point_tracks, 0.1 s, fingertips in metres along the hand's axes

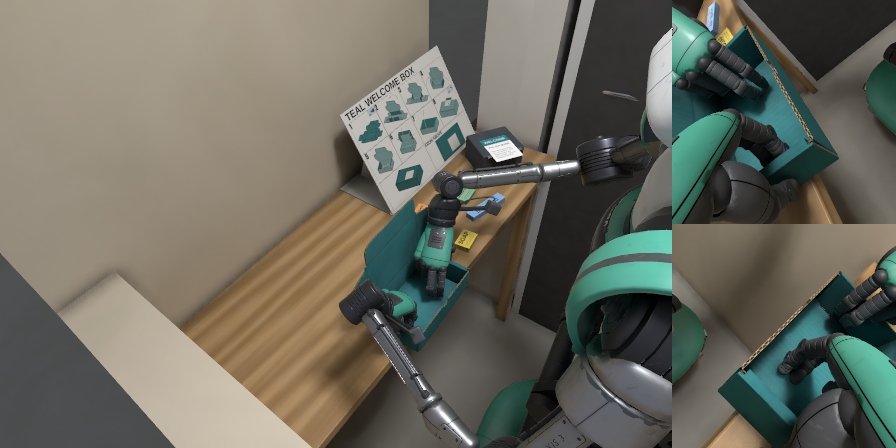R 244 122 1103, 19 65 74, -40 73 -55, 70, tips 15 4 124, 24 90 125, 6 88 125, -10 40 66, -22 39 60. L 128 229 1001, 3 74 67, -64 53 -56, 4, tips 15 -44 122, 23 -64 124, 6 -63 123, -10 -44 56, -22 -41 51. Base. Camera 910, -13 -70 -70
0: (440.0, 244.0, 1.014)
1: (446.7, 261.2, 1.127)
2: (435.6, 292.2, 1.078)
3 thumb: (0.015, 0.004, 0.124)
4 index: (0.024, 0.090, 0.125)
5 middle: (0.006, 0.088, 0.125)
6 ring: (-0.010, 0.040, 0.066)
7 little: (-0.022, 0.039, 0.060)
10: (400.5, 296.2, 0.921)
11: (393.5, 337.0, 0.994)
12: (400.0, 329.5, 1.008)
13 thumb: (0.015, -0.044, 0.122)
14 index: (0.023, -0.064, 0.124)
15 middle: (0.006, -0.063, 0.123)
16 ring: (-0.010, -0.044, 0.056)
17 little: (-0.022, -0.041, 0.051)
base: (0.000, 0.000, 0.000)

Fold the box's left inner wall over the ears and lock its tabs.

0: (439.4, 247.8, 1.021)
1: (447.8, 262.0, 1.136)
2: (435.8, 296.3, 1.085)
4 index: (0.023, 0.089, 0.126)
5 middle: (0.006, 0.104, 0.127)
7 little: (-0.021, 0.039, 0.060)
10: (398.4, 295.9, 0.917)
11: (393.8, 334.9, 0.995)
12: (399.3, 328.4, 1.005)
13 thumb: (0.019, -0.075, 0.104)
14 index: (0.022, -0.053, 0.120)
15 middle: (0.006, -0.054, 0.119)
16 ring: (-0.010, -0.043, 0.056)
17 little: (-0.021, -0.040, 0.052)
